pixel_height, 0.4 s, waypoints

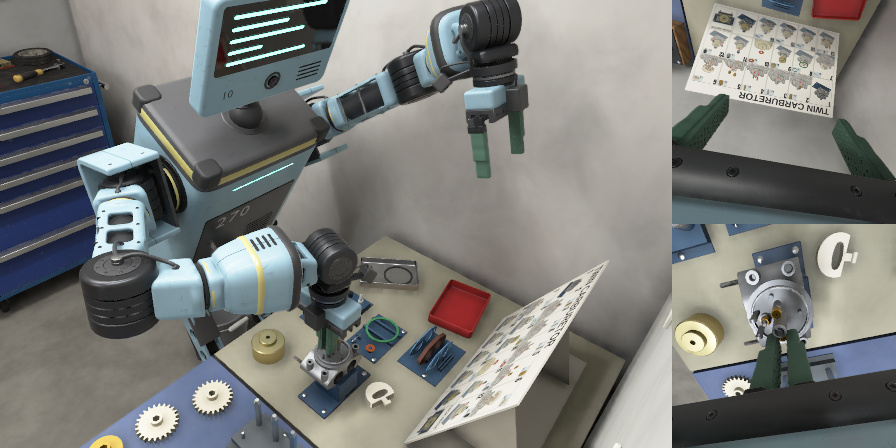R 6 700 618, 0 100 0, 75 0 -67, 8. L 282 359 719, 24 95 -22, 67 0 74, 110. Base. Camera 833, 2 57 82, 100 -3 0

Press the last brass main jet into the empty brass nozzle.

R326348118500500501492 L501157473 B500500500
